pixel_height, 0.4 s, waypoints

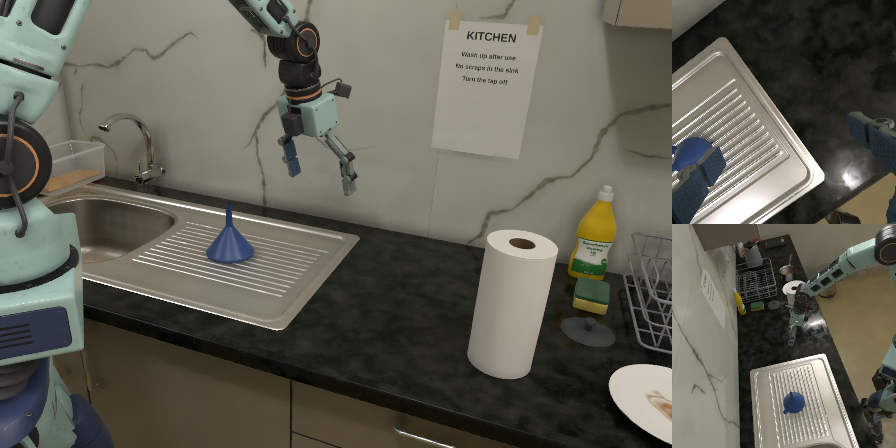R -13 350 997, 19 96 20, 74 -1 -67, 138. Camera 594, 2 40 92, 100 -4 0

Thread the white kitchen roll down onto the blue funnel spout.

R385192259500533499501
